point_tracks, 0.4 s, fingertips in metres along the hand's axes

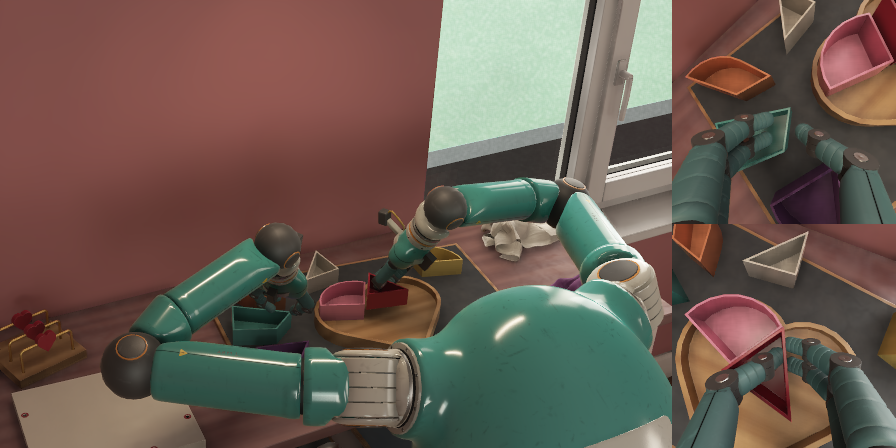R 83 104 2021, -42 56 72, 59 -44 68, 0, tips 0 -7 145, 12 7 146, -12 7 146. L -90 140 1934, 0 45 89, 92 34 -17, 22, tips 0 20 146, 12 -18 146, -12 -19 147. Base. Camera 1211, 5 -85 -52
0: (412.1, 244.3, 1.935)
1: (377.8, 283.0, 2.014)
2: (384.0, 277.8, 2.028)
3 thumb: (0.000, -0.007, 0.145)
4 index: (0.012, 0.007, 0.146)
5 middle: (-0.012, 0.007, 0.146)
10: (279.8, 275.5, 1.827)
11: (293.9, 308.4, 1.930)
12: (271.8, 299.9, 1.937)
13 thumb: (0.000, 0.020, 0.146)
14 index: (0.012, -0.018, 0.146)
15 middle: (-0.012, -0.019, 0.147)
base: (0.000, 0.000, 0.000)

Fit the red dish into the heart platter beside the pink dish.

0: (410.5, 250.7, 1.943)
1: (376.4, 289.1, 2.022)
2: (382.6, 283.8, 2.036)
3 thumb: (0.000, 0.015, 0.131)
4 index: (0.012, -0.011, 0.136)
5 middle: (-0.012, -0.013, 0.135)
10: (279.8, 275.4, 1.827)
11: (294.1, 308.4, 1.930)
12: (271.6, 299.8, 1.937)
13 thumb: (0.000, 0.021, 0.145)
14 index: (0.012, -0.020, 0.146)
